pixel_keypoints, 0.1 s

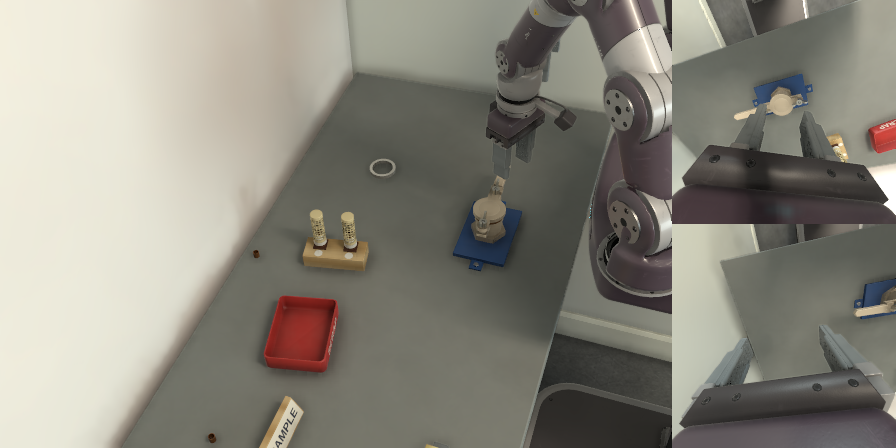R 422 -328 1663, 9 69 71, -37 69 -62, 94. L 310 -109 1459, 9 69 71, -75 52 -41, 48. Base. Camera 1215, -9 -69 -72

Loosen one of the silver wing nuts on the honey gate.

R714176500714231500702279500 L667349520646434526682418513 B500500500
